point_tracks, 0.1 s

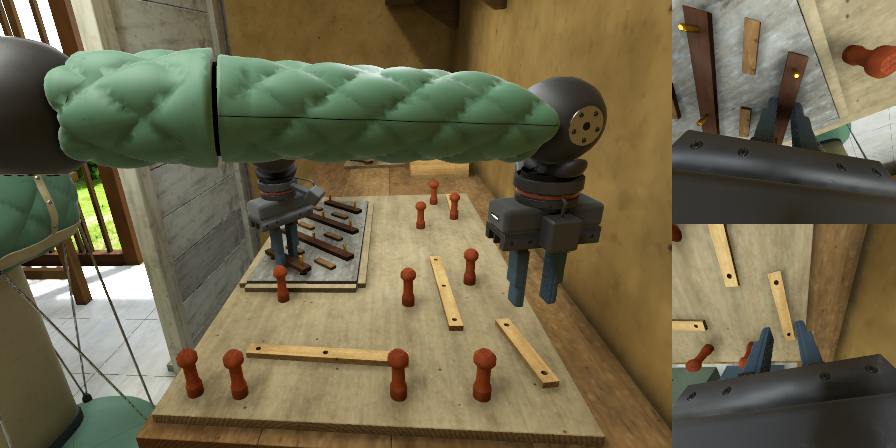R 242 85 497, 6 93 37, 99 -9 5, 30. L -94 61 767, 7 93 37, -74 30 -60, 19. Camera 387, -7 -92 -37
0: (543.9, 200.1, 0.452)
1: (511.6, 294.1, 0.495)
2: (550.8, 290.2, 0.498)
10: (278.1, 195.0, 0.722)
11: (277.3, 258.5, 0.755)
12: (294.0, 251.4, 0.778)

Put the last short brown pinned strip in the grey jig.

0: (543.9, 200.4, 0.452)
1: (511.6, 294.4, 0.495)
2: (550.8, 290.5, 0.498)
10: (278.3, 198.1, 0.723)
11: (281.7, 259.6, 0.762)
12: (290.3, 255.9, 0.774)
